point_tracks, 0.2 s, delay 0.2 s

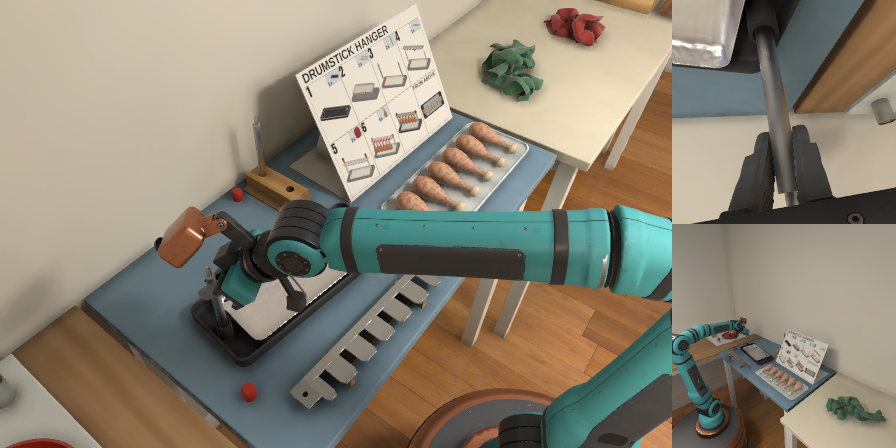R -201 100 856, -70 36 62, -23 71 -66, 15. Camera 838, 0 -69 -73
0: (254.7, 262.0, 0.781)
1: (213.7, 276.9, 0.867)
2: (205.2, 294.3, 0.844)

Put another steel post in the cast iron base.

0: (254.6, 262.9, 0.782)
1: (217.1, 270.9, 0.878)
2: (201.8, 302.7, 0.835)
